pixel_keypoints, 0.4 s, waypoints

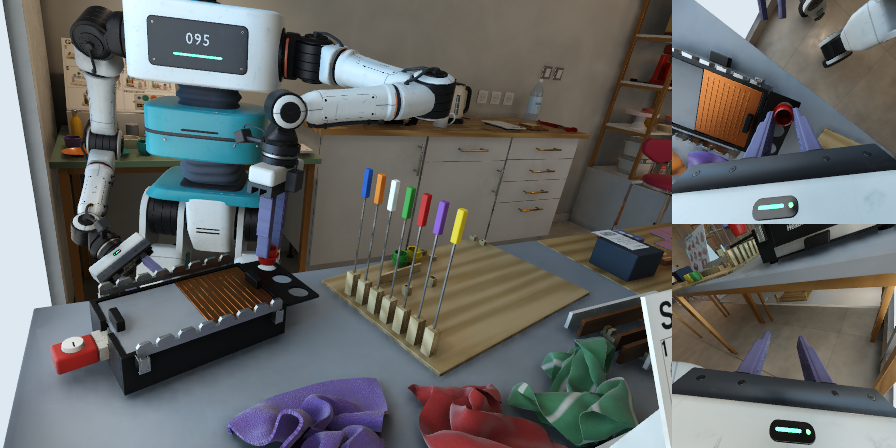R -371 166 967, 79 59 -17, -58 62 -53, 50. L -128 43 838, -16 92 35, 33 -29 90, 34. Base. Camera 1241, 11 -92 -38

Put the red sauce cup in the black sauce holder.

R293561499344594499319628499 L439444501438528498427541504 B500500500
